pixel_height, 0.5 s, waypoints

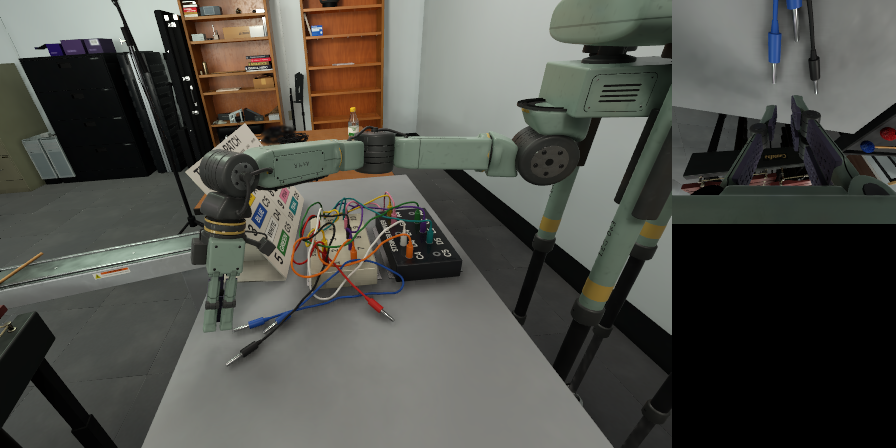R -227 389 391, -21 93 -30, 46 -17 -87, 18. Base. Camera 447, -3 49 87, 100 6 0

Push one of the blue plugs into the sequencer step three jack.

R231308058483503510499 B499500500
